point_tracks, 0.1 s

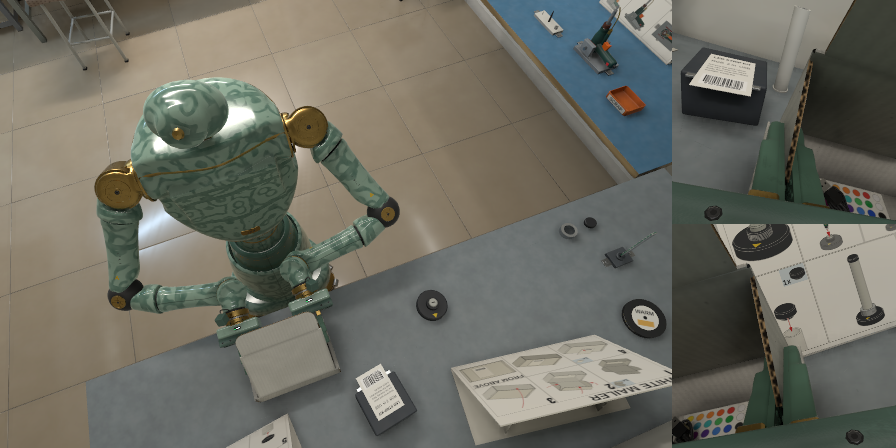R -224 376 1057, 31 91 -28, -95 31 -8, 2. L -32 304 1075, 38 89 -27, -92 35 -16, 2. Base. Camera 1206, -6 -46 -89
0: (237.4, 322.8, 1.090)
1: (253.0, 366.4, 1.057)
2: (244.7, 369.3, 1.056)
10: (306.6, 295.7, 1.108)
11: (318.9, 339.8, 1.074)
12: (326.8, 336.5, 1.077)
base: (0.000, 0.000, 0.000)

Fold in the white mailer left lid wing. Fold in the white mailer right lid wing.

0: (238.7, 321.6, 1.110)
1: (253.3, 364.3, 1.068)
2: (245.9, 366.9, 1.066)
10: (305.8, 295.9, 1.128)
11: (318.2, 338.7, 1.084)
12: (325.2, 335.7, 1.087)
